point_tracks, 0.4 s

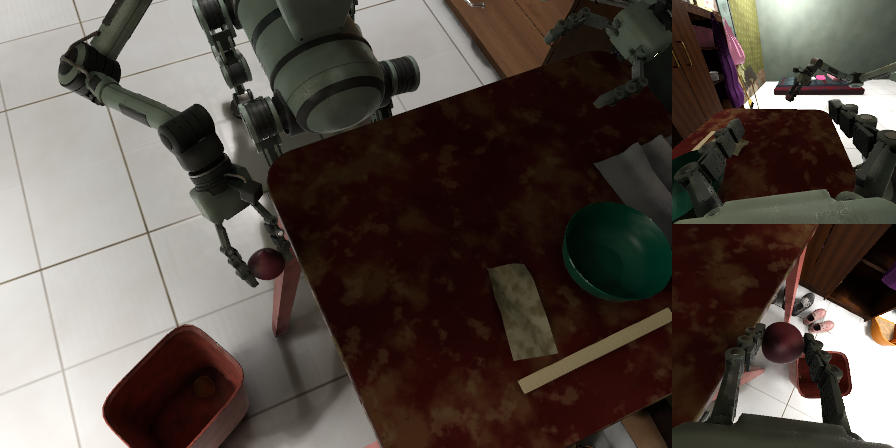R -112 62 905, 40 79 46, -76 57 -32, 56. L 363 -236 869, -86 47 -20, -51 -83 22, 116. Camera 1489, 4 -46 -89
0: (228.7, 200.7, 0.849)
1: (283.8, 247.9, 0.917)
2: (245.6, 276.1, 0.892)
10: (630.6, 37.2, 0.893)
11: (545.5, 35.4, 0.884)
12: (599.0, 103.7, 0.853)

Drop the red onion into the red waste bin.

0: (196.7, 242.4, 0.889)
1: (245.5, 292.2, 0.950)
2: (209.4, 312.6, 0.931)
10: (630.6, 37.2, 0.893)
11: (545.4, 35.4, 0.884)
12: (598.9, 103.7, 0.853)
